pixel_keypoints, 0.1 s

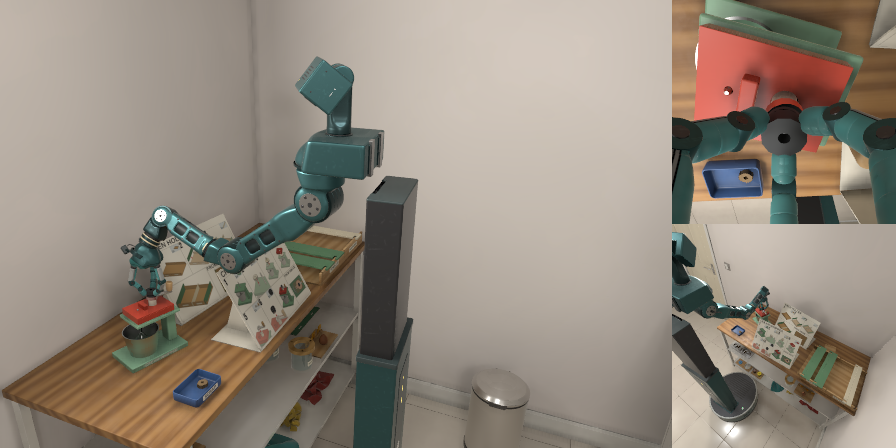R -586 208 1617, -2 93 37, 83 -19 52, 25, tips 0 -20 152, 18 10 151, -18 10 152. Base. Camera 1861, 2 -93 -37

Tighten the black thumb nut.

R311545500311596506320596494t500519491i479487487m523486486 B500500500
